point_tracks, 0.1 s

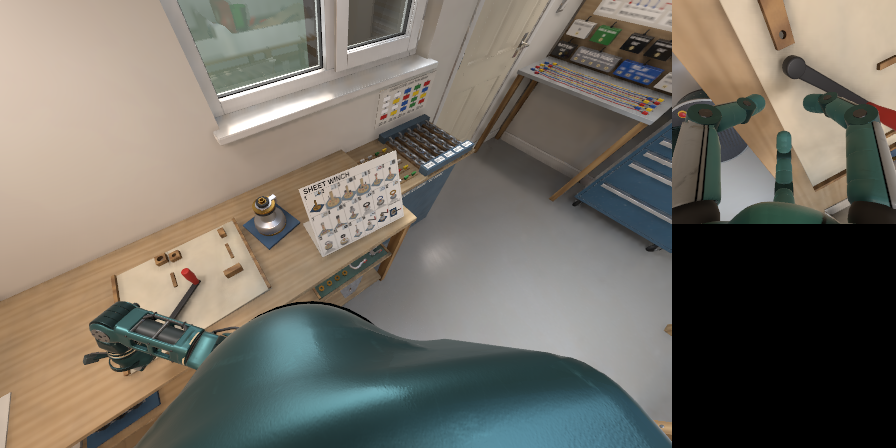R -514 345 666, -13 33 94, 29 -89 35, 47, tips 0 -32 153, 28 16 153, -27 16 153. Base. Camera 832, 0 -56 -83
0: (133.4, 346.9, 0.553)
1: (155.5, 351.5, 0.654)
2: (168.2, 327.3, 0.677)
3: (0.000, -0.032, 0.153)
4: (0.028, 0.016, 0.153)
5: (-0.027, 0.016, 0.153)
base: (0.000, 0.000, 0.000)

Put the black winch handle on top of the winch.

0: (132.7, 340.2, 0.559)
1: (154.3, 345.8, 0.659)
2: (170.2, 323.3, 0.682)
